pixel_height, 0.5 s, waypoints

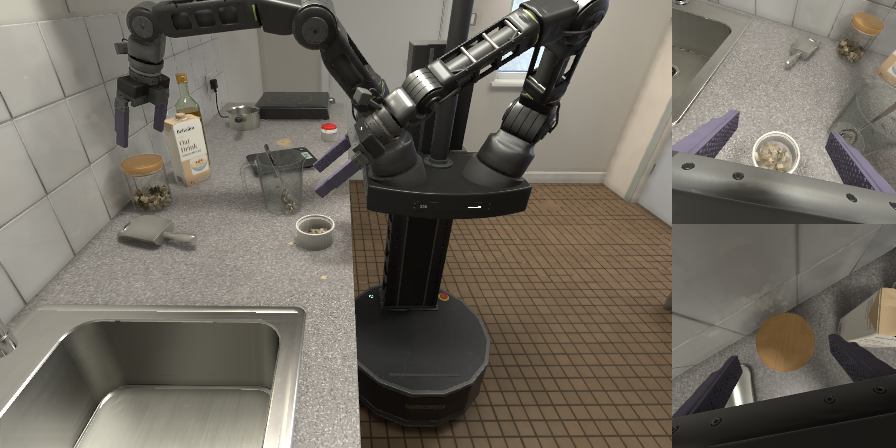R -476 301 895, -36 93 12, 32 0 95, 110. L -30 338 726, -75 66 -5, -7 0 100, 110. Camera 506, 0 53 85, 100 0 0

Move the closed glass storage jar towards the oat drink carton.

R140132206500500500500 L320176168500500500500
